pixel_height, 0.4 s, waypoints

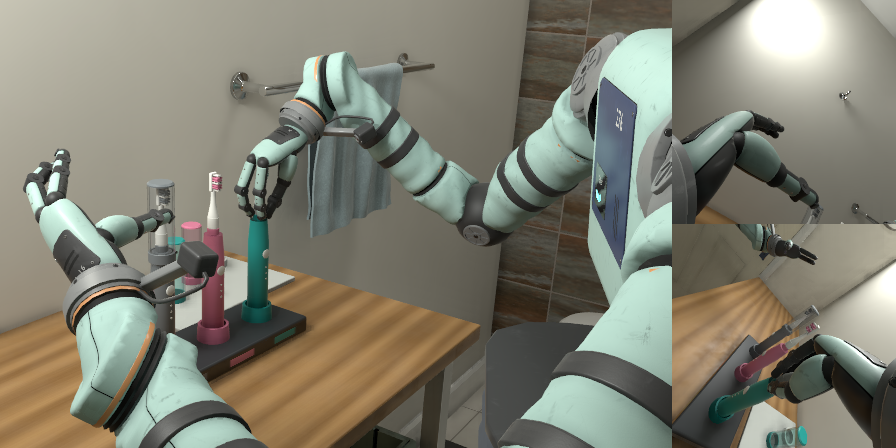R -82 304 1009, -17 98 -9, -66 -18 -73, 6, tips 13 28 104, 18 44 105, 3 50 106. L -183 189 665, 13 -17 98, 90 44 -4, 81, tips 13 10 103, 18 -89 104, 3 -89 105. Camera 482, 1 30 95, 100 -5 0

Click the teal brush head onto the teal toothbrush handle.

R260215169500500499512t499494500i500509500m500507500 L110189293
